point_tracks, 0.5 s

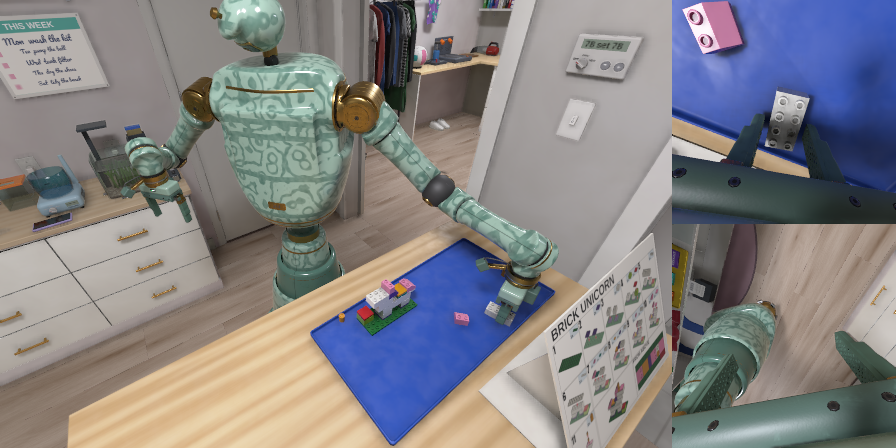R -520 -29 970, 4 79 62, -95 -17 27, 110. L 431 226 780, 4 81 59, 67 -46 58, 44. Base. Camera 686, -3 -80 -60
0: (156.2, 181.2, 0.896)
1: (188.1, 217.3, 0.952)
2: (155.4, 210.8, 0.988)
10: (518.3, 278.5, 0.709)
11: (507.8, 303.5, 0.799)
12: (499.1, 319.4, 0.761)
base: (0.000, 0.000, 0.000)

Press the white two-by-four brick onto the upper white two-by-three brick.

10: (517.9, 279.0, 0.710)
11: (504.9, 308.7, 0.788)
12: (501.6, 314.7, 0.774)
